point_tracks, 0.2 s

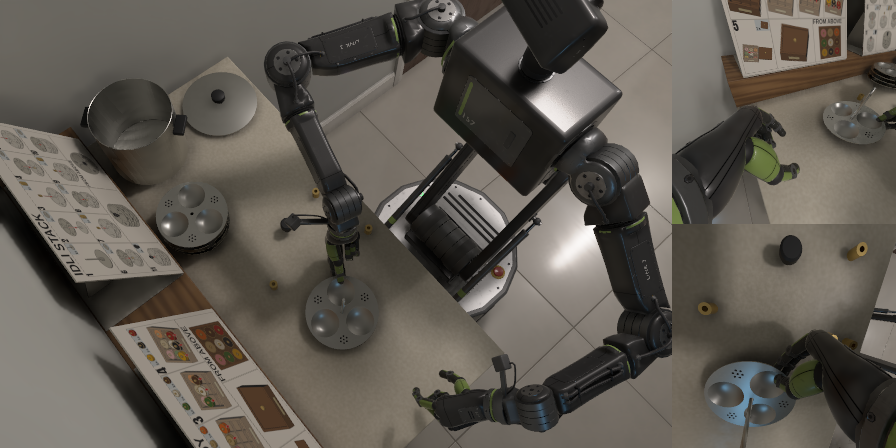R 8 116 1363, 11 94 32, -12 -30 95, 0, tips 14 36 124, 23 51 125, 6 51 125, -10 43 56, -22 42 51. L 191 320 1221, -34 -20 92, 85 -48 21, 31, tips 15 -15 125, 15 -79 125, 6 -43 74, -10 -40 66, -21 -39 60. Base. Camera 1349, 2 -37 -93
0: (332.1, 224.5, 1.325)
1: (338.9, 276.6, 1.354)
2: (337.8, 273.2, 1.373)
3: (0.014, 0.036, 0.124)
4: (0.023, 0.051, 0.125)
5: (0.006, 0.051, 0.125)
6: (-0.010, 0.043, 0.056)
7: (-0.022, 0.042, 0.051)
10: (461.9, 411.9, 1.111)
11: (440.4, 375.9, 1.226)
12: (419.6, 389.6, 1.215)
13: (0.015, -0.015, 0.125)
14: (0.015, -0.079, 0.125)
15: (0.006, -0.043, 0.074)
16: (-0.010, -0.040, 0.066)
17: (-0.021, -0.039, 0.060)
base: (0.000, 0.000, 0.000)

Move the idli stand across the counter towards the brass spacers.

0: (331.7, 223.8, 1.324)
1: (339.0, 277.4, 1.345)
2: (337.0, 271.3, 1.378)
3: (0.014, 0.026, 0.124)
4: (0.024, 0.064, 0.125)
5: (0.006, 0.064, 0.124)
6: (-0.010, 0.042, 0.058)
7: (-0.021, 0.041, 0.051)
10: (461.9, 411.8, 1.111)
11: (440.4, 375.9, 1.226)
12: (419.5, 389.5, 1.215)
13: (0.015, -0.015, 0.124)
17: (-0.021, -0.039, 0.059)
